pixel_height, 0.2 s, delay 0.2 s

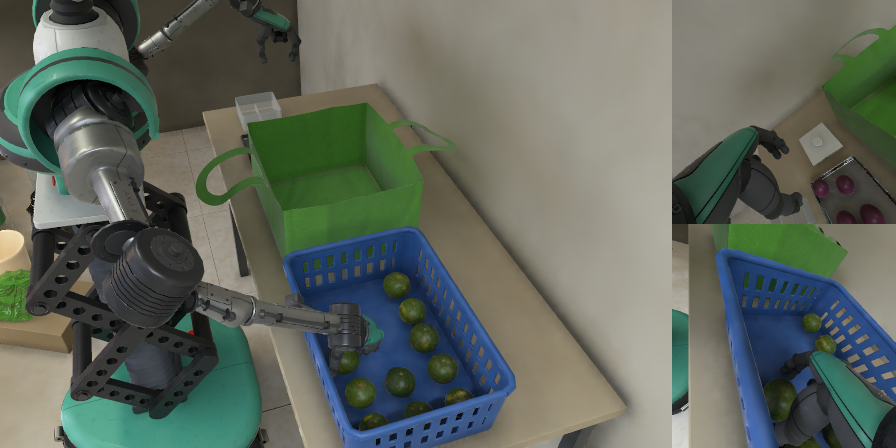R 13 954 705, -17 98 -3, 46 11 88, 72, tips 15 3 124, 24 90 126, 7 90 125, -10 41 66, -22 39 59. L -152 722 1476, -1 100 -1, -96 -1 -29, 57, tips 15 -11 124, 24 -82 126, 6 -83 125, -10 -41 66, -21 -40 59. Base. Camera 990, 0 66 75, 100 0 0

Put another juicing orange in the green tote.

R343357027500500500496t500504500i500498500m500497500r500500500l500500500 L277056268500500500501t500500500m500500500r500500500l500500500 B500500500
